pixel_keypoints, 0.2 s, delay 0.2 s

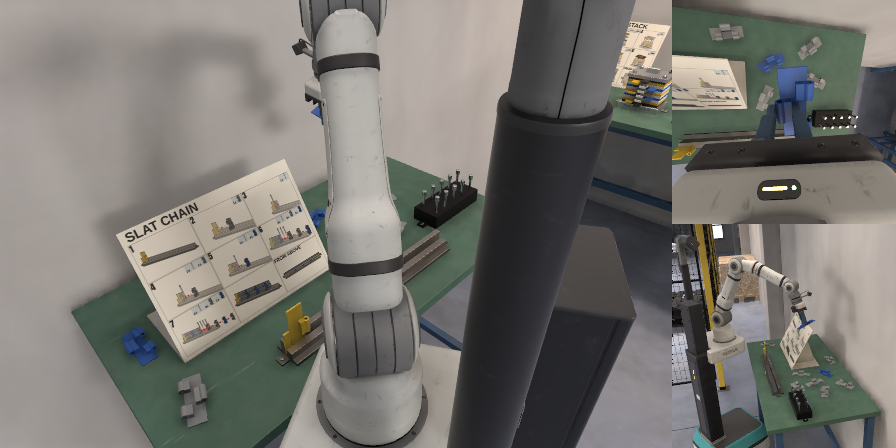R -13 -247 1065, 1 58 81, 62 -64 45, 22. Base. Camera 782, -6 -81 -58

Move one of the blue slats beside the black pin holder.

R542280526542347527544340519 B500500500
